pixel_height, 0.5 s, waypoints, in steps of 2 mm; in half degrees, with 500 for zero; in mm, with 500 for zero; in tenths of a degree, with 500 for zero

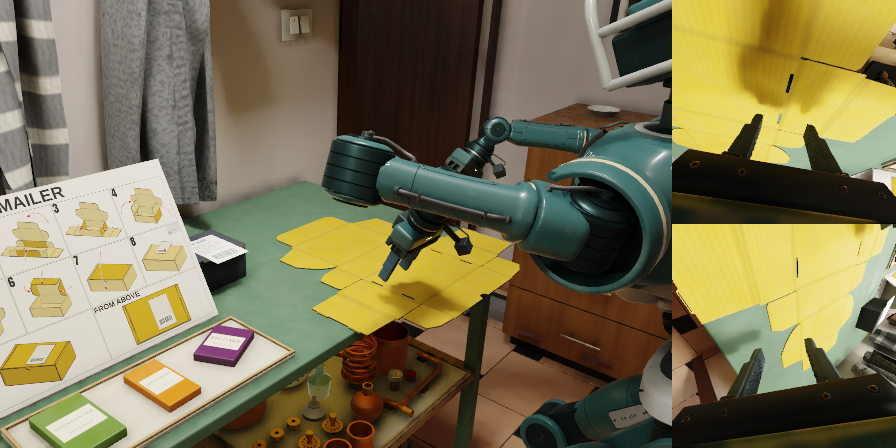R 257 517 1406, -61 76 -24, -46 -58 -67, 54. L 127 544 1092, -33 90 29, -67 0 -75, 55. Base. Camera 1359, 1 38 92, 100 -2 0

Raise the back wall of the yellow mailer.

R427198419423478532534 L453265407492501491533 B500500500
